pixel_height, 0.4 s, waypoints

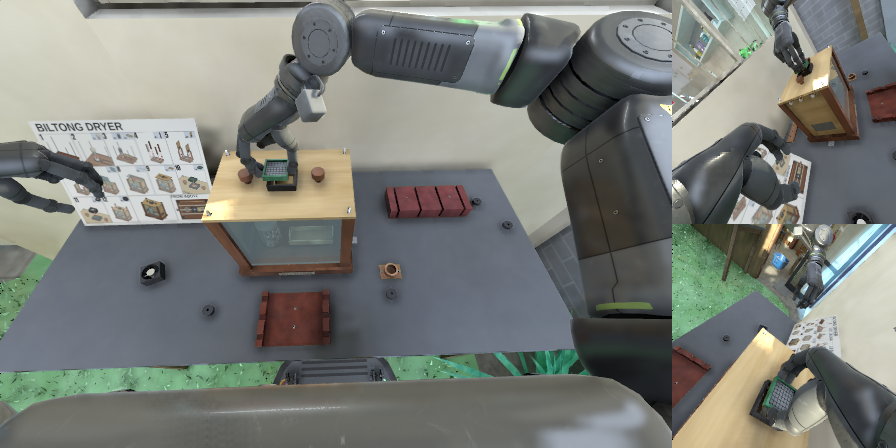R -114 316 329, 0 100 0, -100 0 -3, 43, tips 15 17 124, 23 74 125, 6 74 125, -10 43 56, -22 42 51. L -458 337 274, 16 98 12, -78 20 -59, 40, tips 15 -19 124, 24 -74 126, 6 -74 125, -10 -40 66, -22 -39 60. Base. Head -2 54. Camera 616, 0 84 55, 100 0 0

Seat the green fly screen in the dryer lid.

R274169293501501498485t500508499i500495499m500495499r500500500l501499501 L079197278500500500499t500500500i500500500m500500500r500500500l500500500 B500500500 E500500
